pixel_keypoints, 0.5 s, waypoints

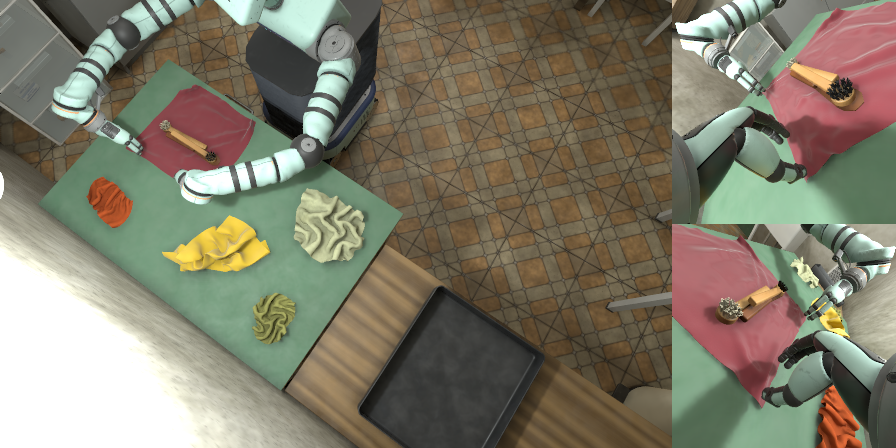R -606 -233 1315, 1 25 97, 84 53 -14, 40, tips 13 13 104, 18 65 105, 4 66 105. L -410 -110 1280, 1 24 97, 84 52 -14, 43, tips 13 -12 105, 18 -66 105, 3 -67 106. Base. Camera 1245, -1 -25 -97

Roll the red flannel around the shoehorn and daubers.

R279357508292377506305390507t500500500i500500500m500500500 L345422508366451508352437507t500499499i500501500m501502499 B501500500
